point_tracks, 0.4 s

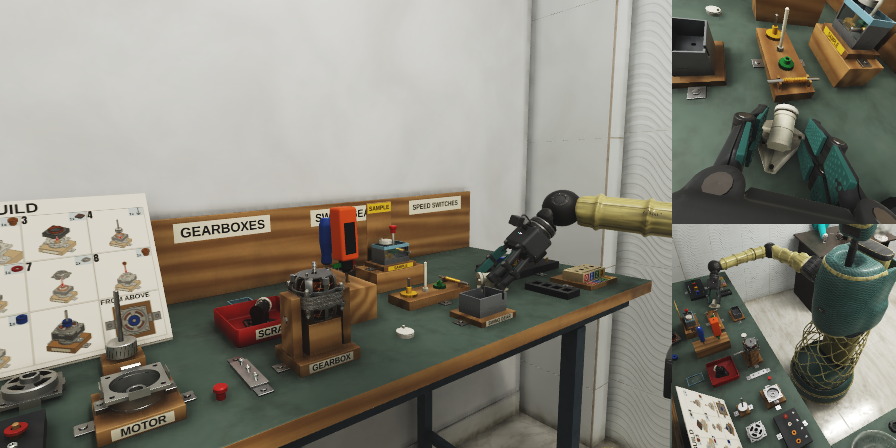R 376 125 1021, -71 71 3, -9 -13 99, 50. Base. Camera 315, -3 -99 -14
0: (527.6, 239.7, 1.018)
1: (498.6, 278.8, 0.986)
2: (485.1, 271.4, 1.056)
base: (0.000, 0.000, 0.000)

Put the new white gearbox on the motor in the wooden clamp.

0: (526.7, 239.6, 1.017)
1: (493.5, 276.6, 1.006)
2: (488.1, 273.6, 1.034)
